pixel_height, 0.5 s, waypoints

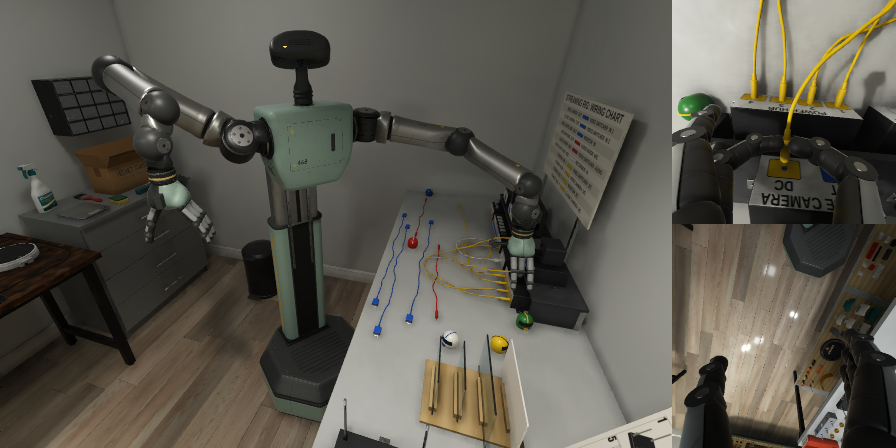R -406 397 709, 0 100 0, 100 0 9, 126, tips 0 -75 145, 23 74 147, 0 74 147, -23 74 147. L 606 670 891, 10 99 -6, 30 3 95, 3, tips 0 14 128, 23 -77 146, 0 -7 131, -23 -77 145. Base. Camera 764, -1 46 89, 100 2 0

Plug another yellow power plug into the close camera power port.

R179235367500500500500m500500500r500500500 L519273093500500500497t500494496i500499500m500510493r500500500 B500500500
